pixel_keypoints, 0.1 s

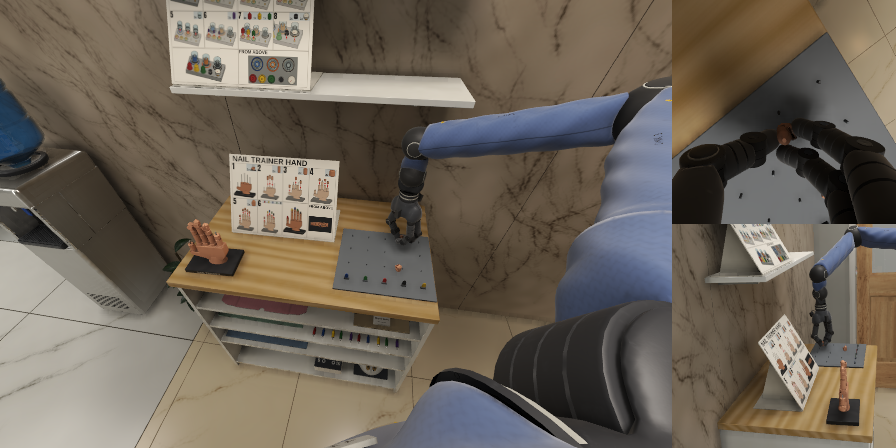R 235 49 952, 3 74 67, 64 50 -59, 3, tips 0 -16 175, 15 16 178, -15 3 174. Head -26 43. Camera 744, 0 -72 -69

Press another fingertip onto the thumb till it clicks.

R557476488553514485555517492t500523488i500476489m500488494 E501500
